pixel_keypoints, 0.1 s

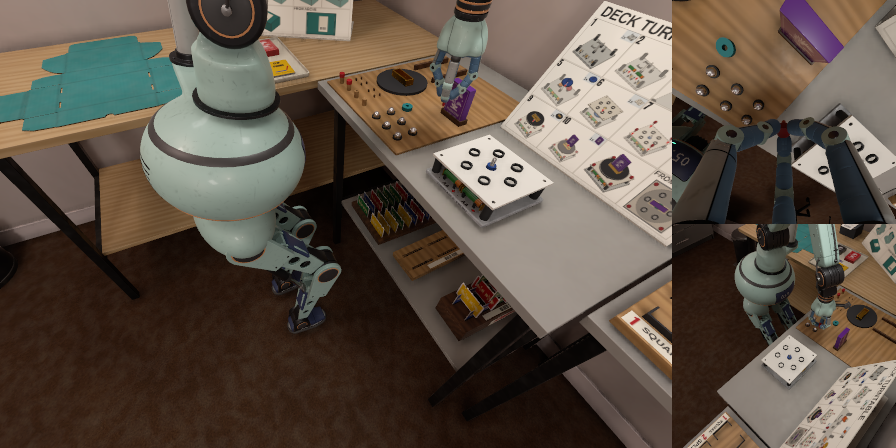R 243 -286 706, -1 63 77, 59 63 -50, 9, tips 0 -13 146, 11 6 146, -11 6 146. Base. Camera 1278, 2 -64 -77

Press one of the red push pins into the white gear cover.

R644231453620319456627325461t500518490i479487485m522486484 B500500500
